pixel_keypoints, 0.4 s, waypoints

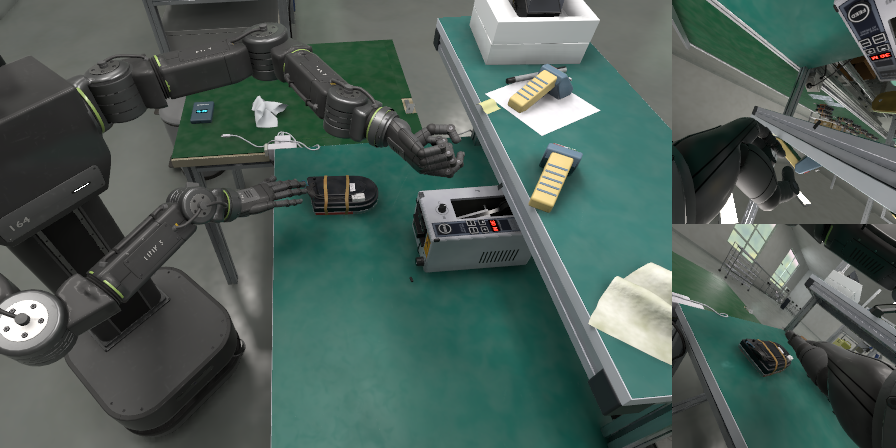R -141 -29 930, 27 41 87, 79 -61 5, 24, tips 47 87 63, 22 118 84, 4 128 86, -15 122 82, -33 101 74. L 198 -121 668, 96 -17 -20, -11 -95 27, 6, tips 15 -26 90, 15 -53 92, 5 -36 62, -8 -34 56, -18 -33 50. Camera 785, -2 -64 -77

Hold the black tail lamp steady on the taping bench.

R418434539431489529448467534t500500500i500502497m500500500r500500500l500502498 L551437513622422554624440558t500500499i500500500m500500500r500500500l500501500
